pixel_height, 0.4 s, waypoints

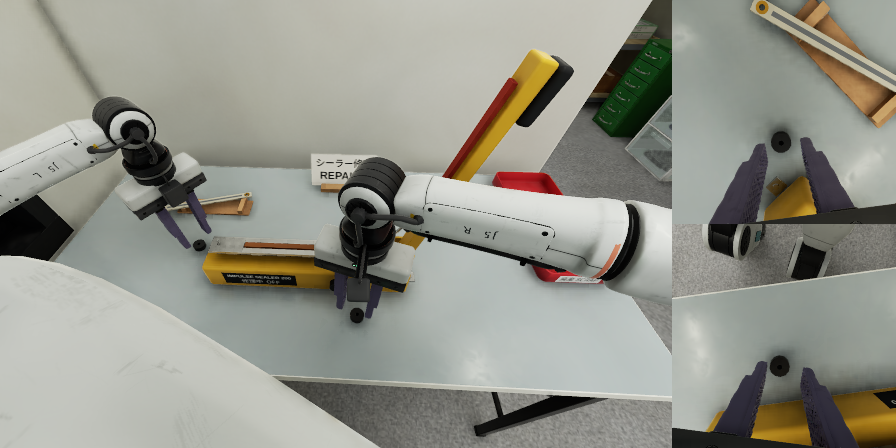R 34 470 229, -2 100 -1, -95 -2 32, 40. L -300 473 391, 1 100 3, 64 -3 77, 40. Base. Head 29 48. Camera 521, 0 75 66, 100 0 0

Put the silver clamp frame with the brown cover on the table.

R341277116487543518500 L194219098517546494500 E500500
